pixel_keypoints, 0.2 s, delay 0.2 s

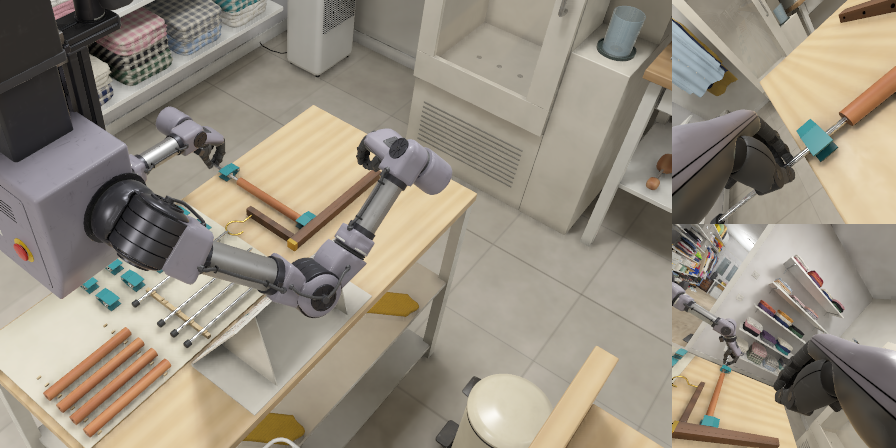R 64 -136 1630, -31 28 91, -43 -89 13, 0, tips 13 42 124, 21 52 125, 5 51 125, -12 41 60, -27 38 55. L -347 -171 2082, -8 67 74, -67 51 -53, 2, tips 15 -39 124, 21 -56 125, 5 -55 125, -12 -43 56, -28 -40 51. Base. Camera 2231, 5 -68 -73

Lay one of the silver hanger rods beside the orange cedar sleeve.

R547376500t500503499i500499499m500499499r500500501l500500500 L389372490388422491392418489t502482493i499510496m500511494r500500500l500501500
